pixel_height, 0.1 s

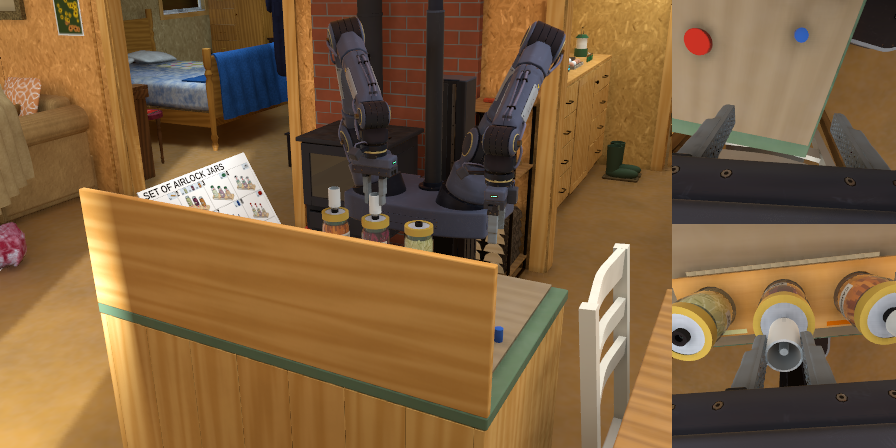R 83 586 1742, 0 100 0, -85 0 52, 31. L 368 623 1582, 0 100 0, 37 0 93, 92. Base. Camera 783, -1 35 94, 100 3 0

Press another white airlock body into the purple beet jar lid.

R374198197500500500519 L495230160 B500500500
